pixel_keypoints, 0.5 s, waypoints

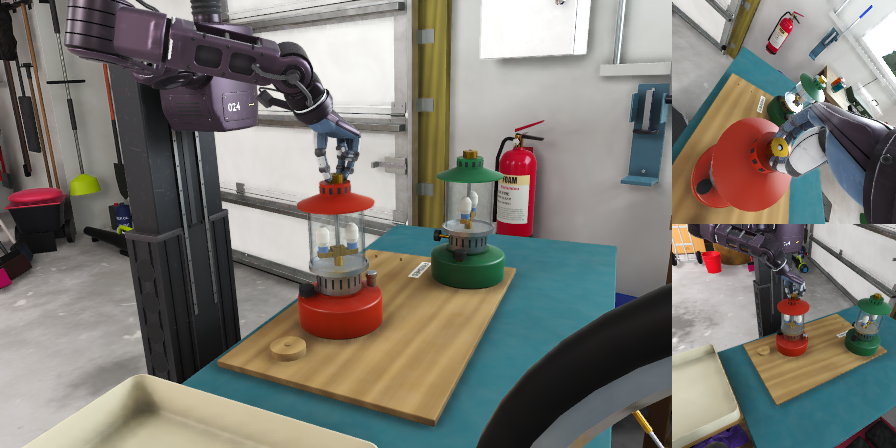R -2 -87 911, 3 96 27, 73 -21 66, 20, tips 10 22 104, 20 55 106, 5 55 106, -8 33 54, -18 33 48. Base. Camera 1281, -4 -96 -28

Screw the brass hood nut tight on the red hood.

R496317501490423518504423487t504518495i498490497m499490496r500500497l500500497 B500500500
